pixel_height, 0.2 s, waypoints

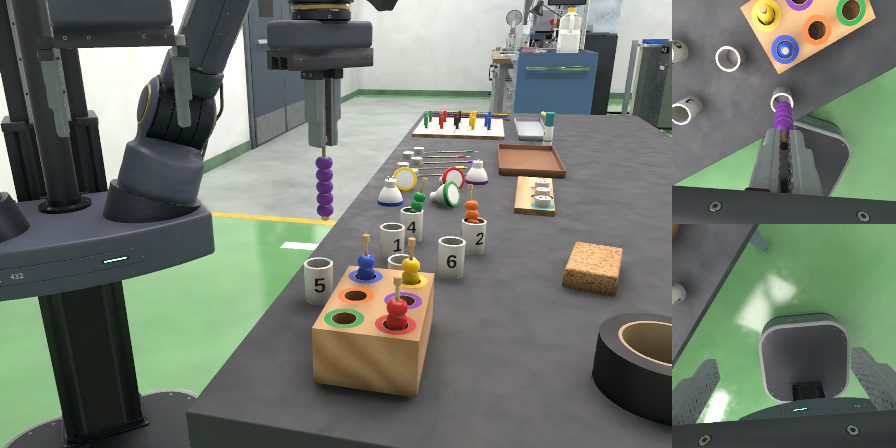R -223 87 590, 0 100 0, -90 0 -44, 110. L -16 112 623, 0 100 -1, -76 -1 -65, 7. Camera 324, 0 33 94, 100 1 0

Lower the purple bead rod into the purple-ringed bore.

R125119237500500500500 L346120233500500495493
